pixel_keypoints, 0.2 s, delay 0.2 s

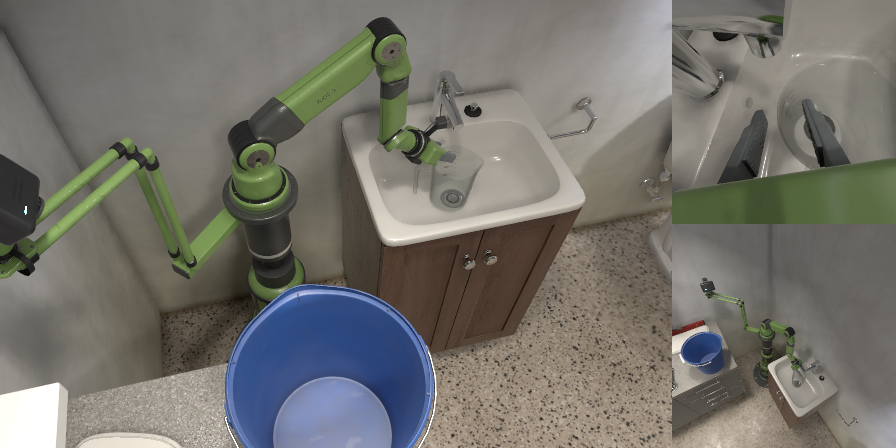R 286 -187 1483, 66 6 75, 56 62 -55, 46. Camera 1906, -1 -60 -80

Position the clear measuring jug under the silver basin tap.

R582381500604388493611397507
